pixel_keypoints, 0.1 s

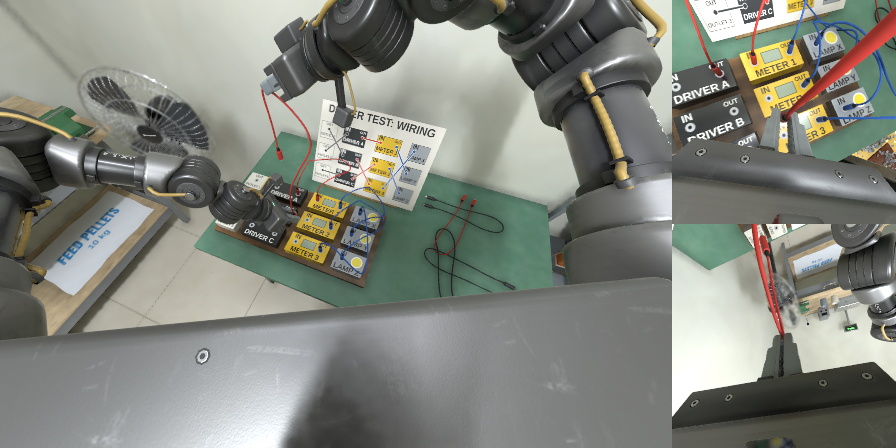R -113 -240 387, -73 -9 68, -50 75 -43, 3. L -126 -22 667, 47 12 88, 57 72 -40, 12. Base. Camera 732, 0 -49 -87

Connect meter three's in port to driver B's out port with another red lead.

R482295623447332612441338619 L423496520456508517453501510 B500500500
